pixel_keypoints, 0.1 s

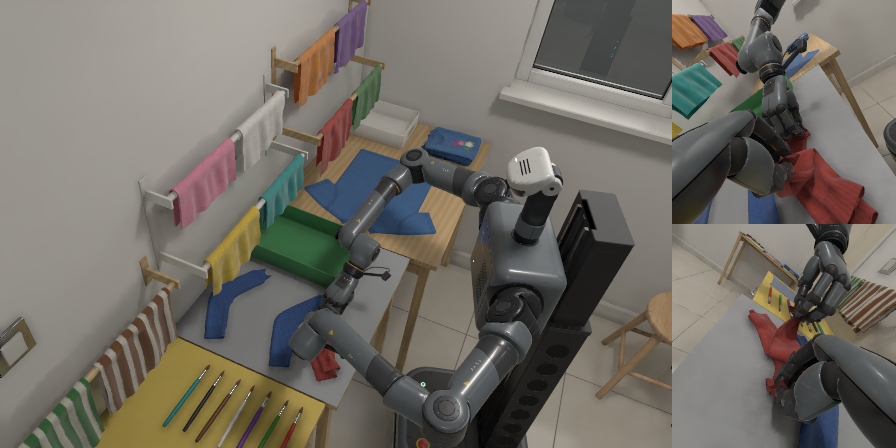R 1 275 1647, -19 81 55, -60 34 -72, 0, tips 17 45 119, 25 58 123, 6 58 122, -14 58 121. L -42 310 1509, -5 60 80, -15 79 -60, 0, tips 18 -45 120, 25 -61 125, 6 -60 125, -13 -53 121. Base. Camera 1346, 7 -73 -68

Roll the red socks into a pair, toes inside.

R508590502501634501497639501t503518491i499483494m500495499r500498500 L485638500t503479489i498519492m500511495r500499500 B500500500
